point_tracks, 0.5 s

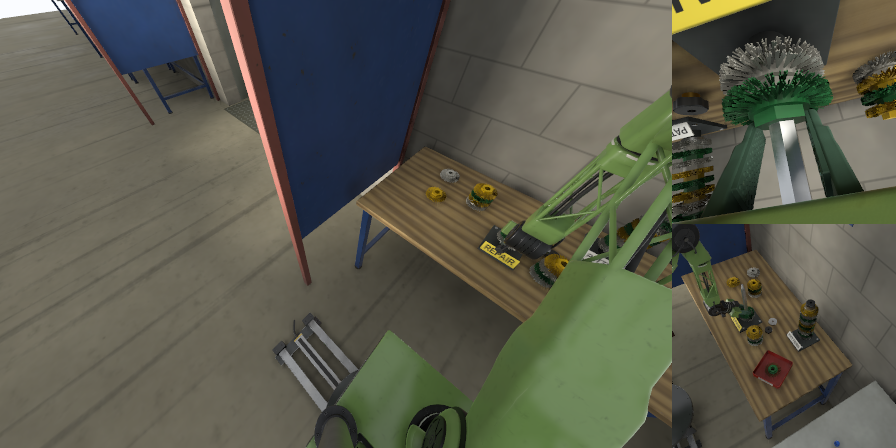R 698 30 857, 55 -7 83, -70 -58 42, 41. Base. Camera 801, 0 -59 -81
0: (521.8, 234.3, 0.757)
1: (525.9, 235.5, 0.844)
2: (509.3, 226.1, 0.869)
base: (0.000, 0.000, 0.000)

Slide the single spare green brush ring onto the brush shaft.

0: (521.5, 234.3, 0.757)
1: (527.5, 236.8, 0.841)
2: (507.3, 225.5, 0.872)
